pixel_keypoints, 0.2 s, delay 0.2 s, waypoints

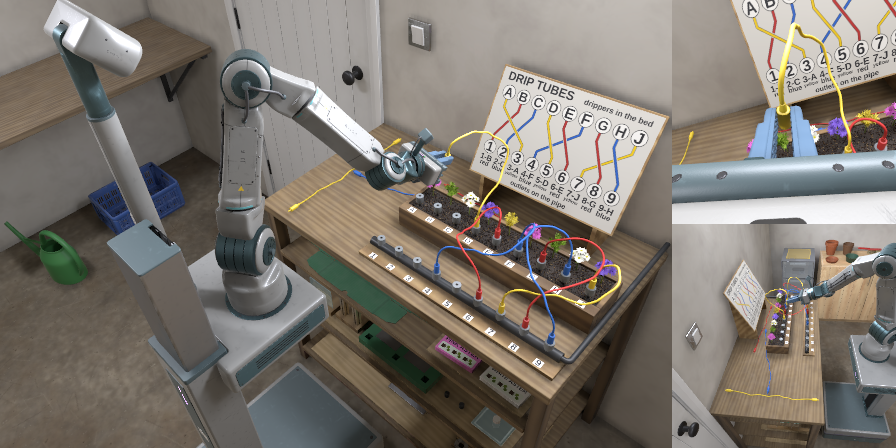R 265 -161 1380, 71 -21 68, 63 62 -47, 13. Base. Camera 1149, -9 -73 -68

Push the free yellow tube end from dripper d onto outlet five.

R596444405618423415626429419 B500500500
